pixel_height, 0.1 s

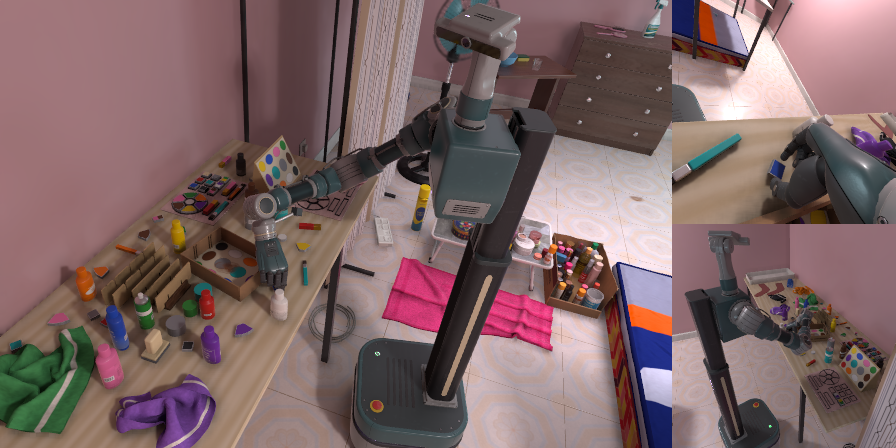R -79 963 954, 1 100 0, 42 0 -91, 16, tips 15 25 124, 15 69 125, 7 44 74, -10 40 66, -21 39 60. Base. Camera 988, 5 61 79, 100 -9 0

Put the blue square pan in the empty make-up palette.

R276284019500500500499t500500500i500500500m500500500r500500500l500500500 B500500500
